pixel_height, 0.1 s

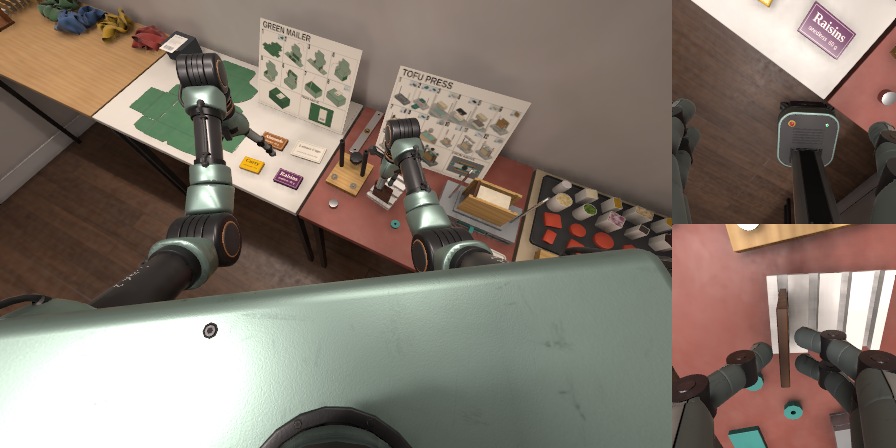R 163 723 452, 0 100 0, 62 0 79, 16, tips 0 -17 145, 12 16 147, -12 16 147. L -252 567 451, 0 100 0, 99 0 11, 126, tips 0 75 145, 12 -74 147, -12 -74 147. Base. Camera 832, 0 92 39, 100 0 0

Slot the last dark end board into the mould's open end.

R384184106500500500499i500500500m500500500 L243154266500500500500 B500500500
